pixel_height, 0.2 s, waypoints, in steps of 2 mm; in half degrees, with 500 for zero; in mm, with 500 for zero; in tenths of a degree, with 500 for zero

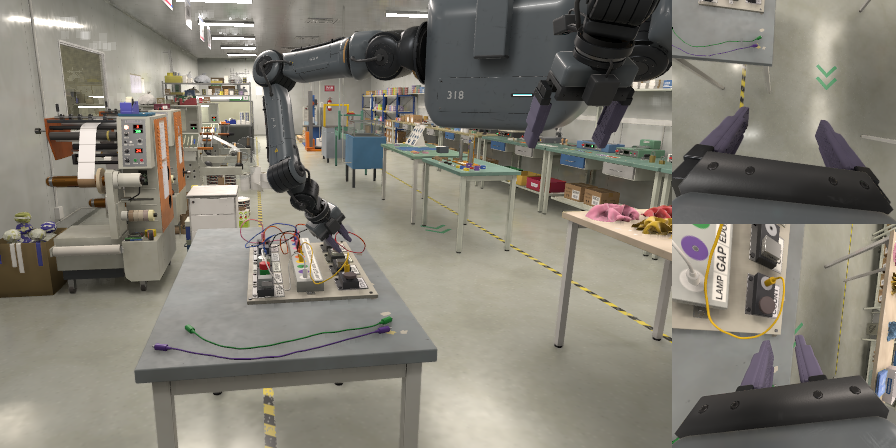R 18 406 1395, 47 76 45, 68 -64 36, 32. L 342 56 760, -2 87 50, 100 0 3, 94. Base. Camera 1408, 0 24 97, 100 -1 0

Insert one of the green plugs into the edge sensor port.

R346248495508515508500
